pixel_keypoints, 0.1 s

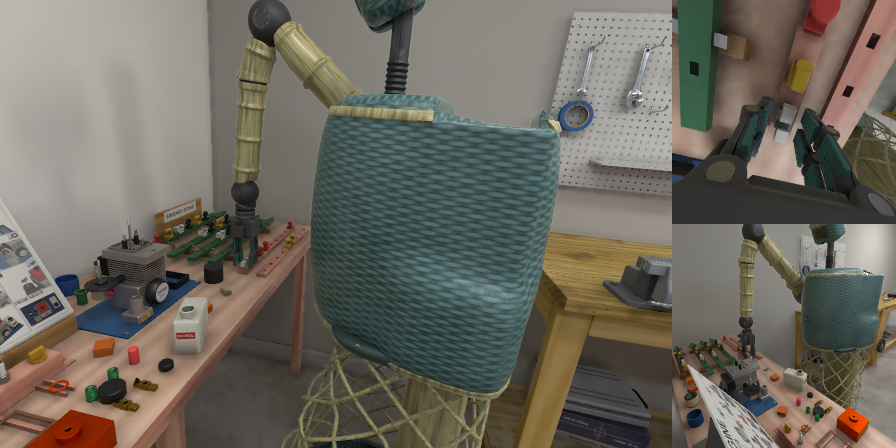R -303 118 1193, -7 95 30, 98 13 -17, 40. Base. Camera 529, 7 -95 -29

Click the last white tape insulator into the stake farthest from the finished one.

R409500500406550497412552503 B500500500
